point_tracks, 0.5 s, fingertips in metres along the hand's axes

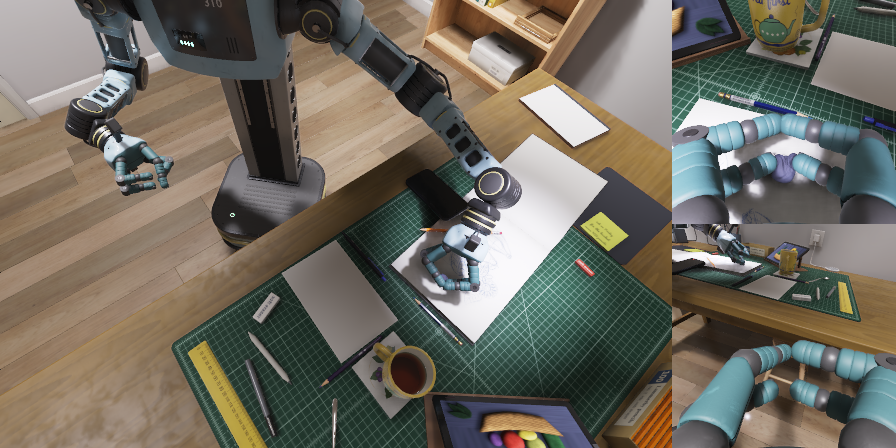R -369 -86 711, 77 63 -6, -56 64 -53, 0, tips 1 0 132, 19 13 106, -19 12 106, -19 -12 106. L 204 128 665, -45 88 17, -85 -48 23, 0, tips 19 4 110, 19 -8 111, -19 -13 109, -19 15 109. Camera 675, 3 -49 -87
0: (119.6, 147.4, 0.718)
1: (165.2, 179.7, 0.717)
2: (157.3, 185.1, 0.706)
3 thumb: (0.001, 0.000, 0.132)
4 index: (0.019, 0.013, 0.106)
5 middle: (-0.019, 0.012, 0.106)
6 ring: (-0.019, -0.012, 0.106)
10: (469.2, 234.7, 0.644)
11: (433.4, 284.8, 0.667)
12: (442.6, 290.0, 0.663)
13 thumb: (0.019, 0.004, 0.110)
14 index: (0.019, -0.008, 0.111)
15 middle: (-0.019, -0.013, 0.109)
16 ring: (-0.019, 0.015, 0.109)

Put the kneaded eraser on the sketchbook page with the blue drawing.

0: (119.7, 147.3, 0.718)
1: (165.2, 179.6, 0.717)
2: (157.3, 185.0, 0.706)
3 thumb: (0.001, -0.001, 0.132)
5 middle: (-0.019, 0.013, 0.106)
6 ring: (-0.019, -0.013, 0.106)
10: (467.7, 236.6, 0.650)
11: (427.8, 283.6, 0.676)
12: (446.0, 294.0, 0.666)
13 thumb: (0.019, 0.018, 0.108)
14 index: (0.019, -0.020, 0.109)
15 middle: (-0.019, -0.020, 0.109)
16 ring: (-0.019, 0.020, 0.109)
